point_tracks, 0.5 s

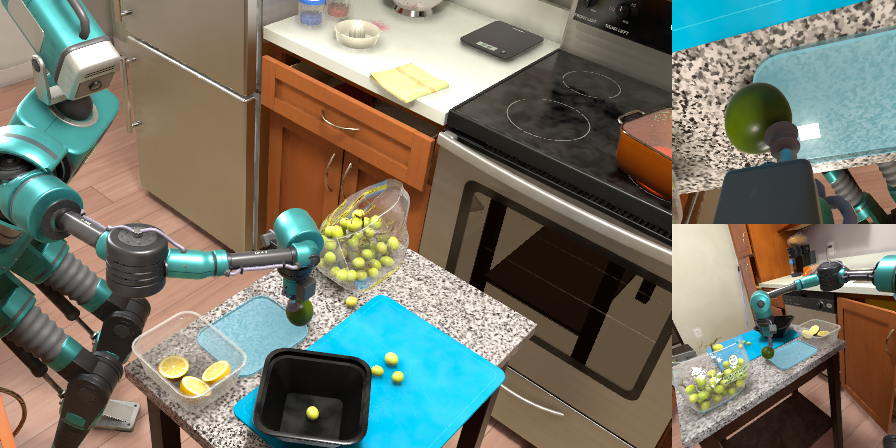R -83 160 1418, -8 79 61, -66 42 -63, 40. Camera 1817, 8 -79 -61
0: (294.2, 259.6, 1.344)
1: (302.0, 300.3, 1.437)
2: (279.8, 315.9, 1.399)

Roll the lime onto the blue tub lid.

0: (284.8, 268.0, 1.334)
1: (293.2, 308.5, 1.427)
2: (270.6, 324.4, 1.389)
